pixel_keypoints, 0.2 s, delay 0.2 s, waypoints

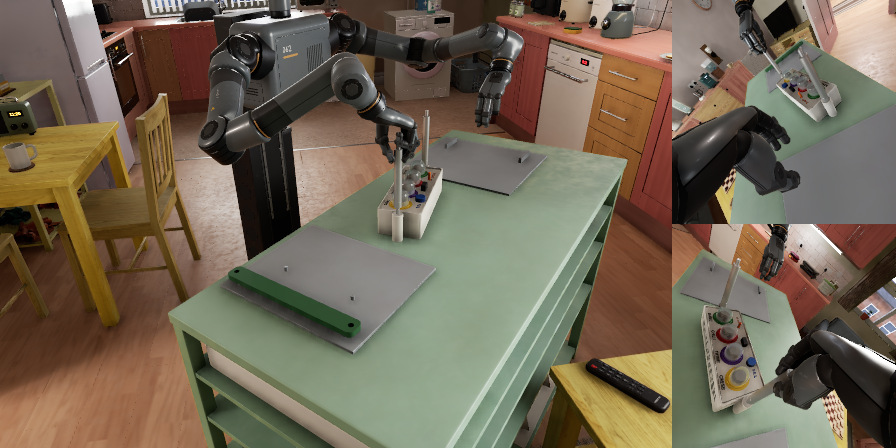R 138 -156 1115, 10 86 51, 93 -26 26, 9, tips 17 36 123, 25 61 124, 6 62 124, -14 43 56. L 442 -310 1436, 5 87 49, 49 -45 75, 43, tips 16 -17 124, 26 -76 125, 6 -76 124, -13 -40 66. Base. Camera 1512, -5 -87 -49

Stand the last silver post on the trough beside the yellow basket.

R558323503555402503562398501t503522491i499488496m500489495r500498501 L651281500650338503644348498t500500500i500500500r500500499 B500500500
